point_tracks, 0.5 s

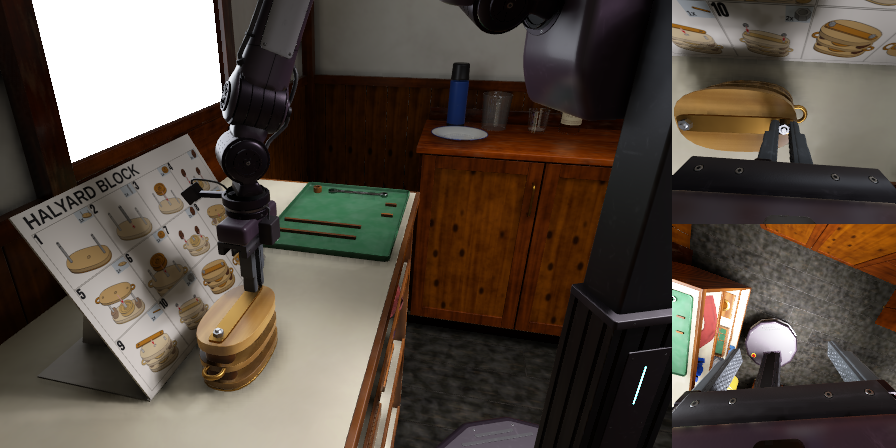R 559 -422 1202, 0 91 42, 98 -8 16, 110. L -132 91 776, 1 90 43, 30 -41 86, 12. Base. Camera 1371, 0 -91 -42
0: (569.8, 0.0, 1.151)
1: (536.1, 53.7, 1.192)
2: (583.7, 52.6, 1.213)
10: (246.6, 211.2, 0.724)
11: (257.2, 274.5, 0.790)
12: (248.3, 284.7, 0.762)
base: (0.000, 0.000, 0.000)

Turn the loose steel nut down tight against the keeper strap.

0: (570.0, -0.1, 1.151)
1: (536.1, 53.7, 1.192)
2: (583.7, 52.6, 1.213)
10: (246.6, 211.2, 0.725)
11: (258.5, 277.9, 0.781)
12: (246.9, 281.3, 0.772)
